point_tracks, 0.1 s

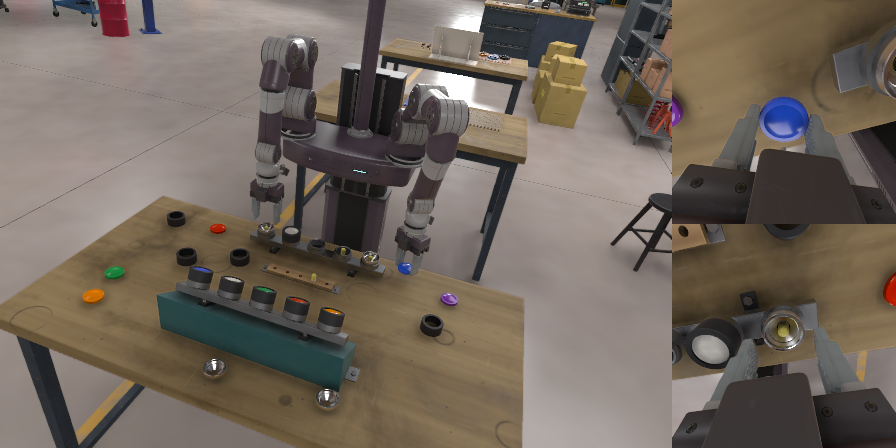R -222 -22 1512, -10 85 52, -94 -26 23, 61. L 217 128 1454, -10 85 52, -64 -45 62, 50. Base. Camera 1752, 10 -84 -53
0: (266.4, 182.5, 1.449)
1: (277.0, 219.3, 1.502)
2: (254.0, 212.8, 1.522)
10: (413.1, 232.0, 1.391)
11: (397.7, 259.2, 1.476)
12: (414.5, 270.8, 1.432)
base: (0.000, 0.000, 0.000)

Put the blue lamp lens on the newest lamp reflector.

0: (266.5, 179.8, 1.444)
1: (277.2, 216.8, 1.498)
2: (254.1, 210.3, 1.517)
10: (413.2, 232.0, 1.390)
11: (398.9, 259.9, 1.471)
12: (413.4, 269.9, 1.434)
